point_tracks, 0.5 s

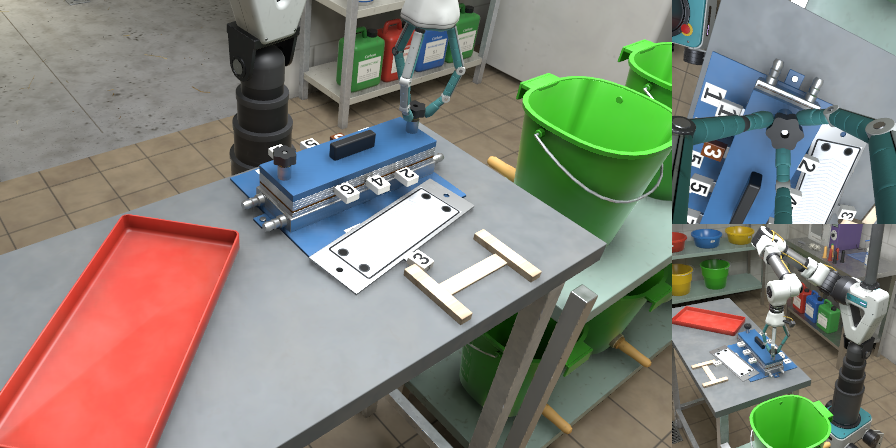R 127 -184 994, -6 77 63, 52 57 -64, 26, tips 0 -18 198, 17 10 199, -18 9 199. Base. Camera 587, 7 -77 -63
0: (425.5, 36.9, 0.918)
1: (405.4, 102.4, 1.009)
2: (422.4, 115.1, 0.979)
3: (0.000, -0.018, 0.198)
4: (0.017, 0.010, 0.199)
5: (-0.018, 0.009, 0.199)
base: (0.000, 0.000, 0.000)

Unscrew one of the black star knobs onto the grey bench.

0: (425.4, 36.3, 0.916)
1: (404.8, 108.8, 0.988)
2: (422.7, 107.3, 0.996)
3: (0.000, -0.008, 0.195)
4: (0.000, 0.001, 0.193)
5: (0.001, 0.001, 0.192)
